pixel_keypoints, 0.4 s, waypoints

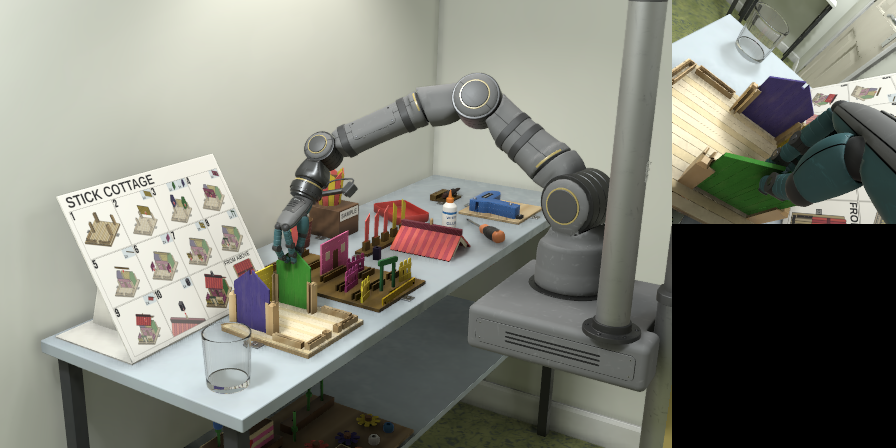R -82 63 1613, 3 97 26, -69 21 -70, 4, tips 12 29 105, 18 43 106, 3 48 106. Base. Camera 653, 0 -95 -30

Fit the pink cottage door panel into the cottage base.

R454409494466497501447505488t501488499i500518500m500514500 B500500500
